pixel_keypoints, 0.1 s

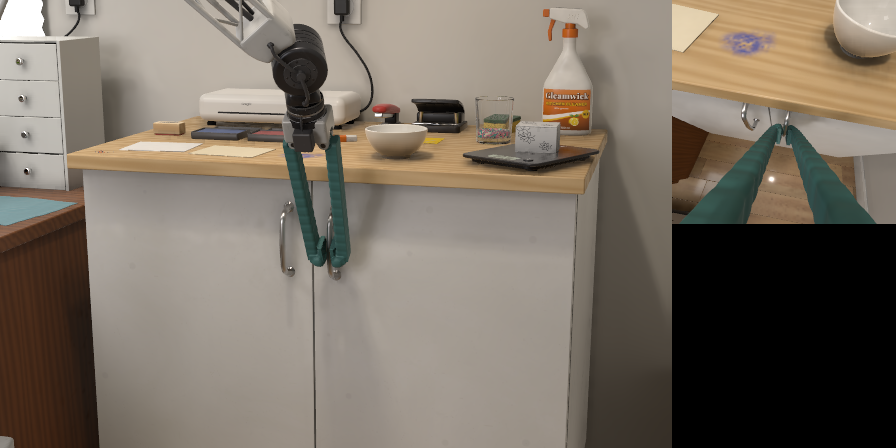R -13 50 1991, 12 77 63, 97 4 -23, 10. Camera 717, -1 -97 -22

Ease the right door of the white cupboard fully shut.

R483462500473536503509538499
